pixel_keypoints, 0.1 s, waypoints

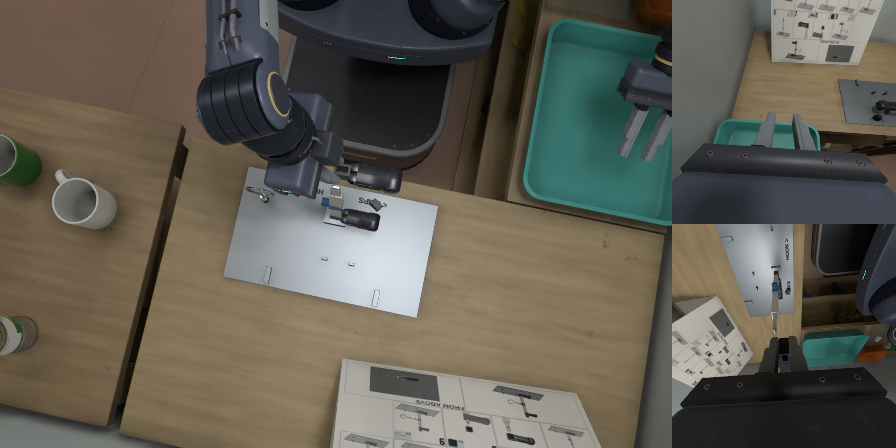R -6 -71 773, 37 19 91, 21 -97 12, 14. L 444 -109 886, -16 82 54, -98 -21 3, 24. Base. Camera 1104, 0 -12 -99

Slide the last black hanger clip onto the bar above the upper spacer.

R446395517486446516489424513 L836272500783384500812393500 B500500500
